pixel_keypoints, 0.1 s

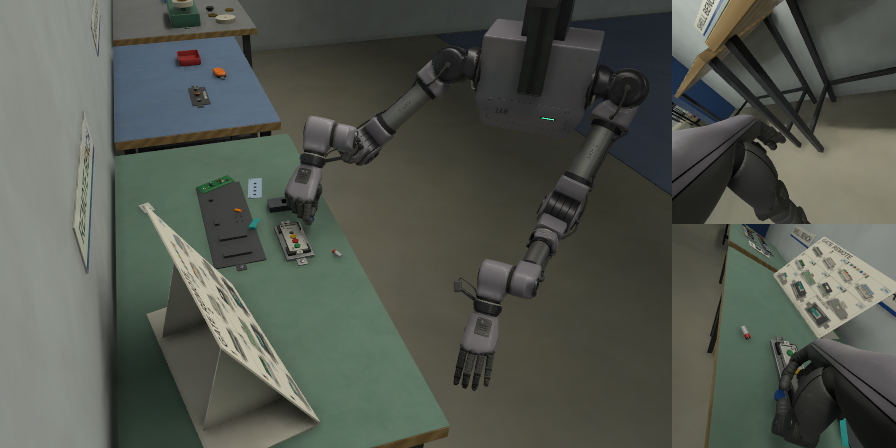R -67 -9 1504, -1 82 57, -36 53 -77, 3, tips 15 33 109, 22 57 111, 5 44 65, -12 42 58, -27 39 53. L 312 334 1416, 0 82 57, 40 -52 75, 96, tips 15 12 123, 26 -105 124, 5 -106 125, -16 -106 122, -40 -102 103. Base. Camera 1673, 0 -82 -57

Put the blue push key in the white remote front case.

R468428491470487490468492494t501506498i500495497m500500500r500499501l500499501 L636653500 B500500500
